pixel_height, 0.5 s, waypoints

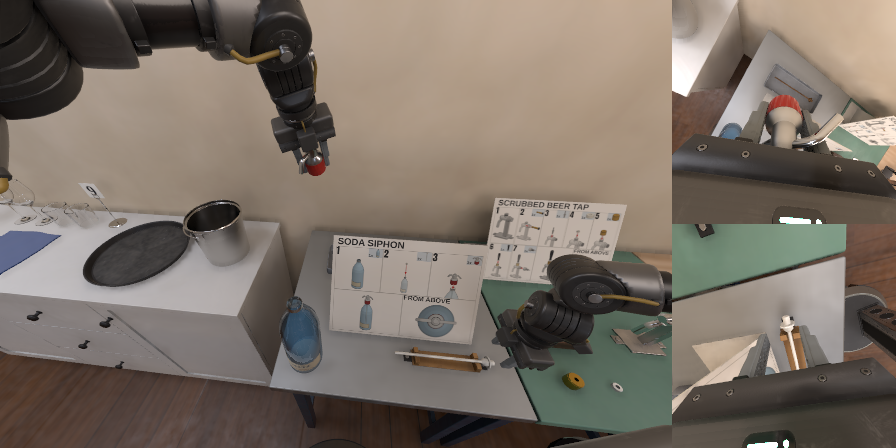R 415 606 222, 3 100 6, -10 7 -99, 42. L -49 224 485, 14 92 37, 95 -23 21, 43. Base. Camera 699, 0 64 77, 100 0 0

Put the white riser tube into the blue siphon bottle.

R498357062500500499500 L314162475500500500490 B500500500
